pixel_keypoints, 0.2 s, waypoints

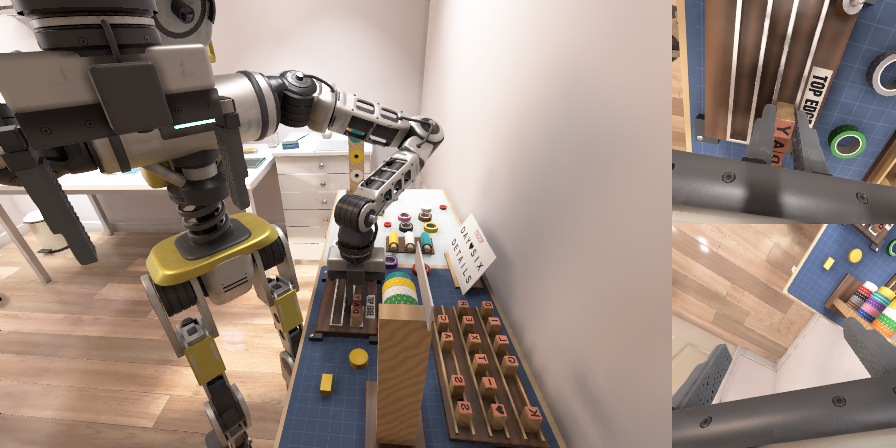R -137 -6 254, 5 86 51, 78 -36 52, 110. L 46 160 659, 5 86 51, 99 1 -12, 17. Base. Camera 526, -5 -86 -51

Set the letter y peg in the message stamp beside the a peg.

R272240500 L519544501525612502516611499 B500500500
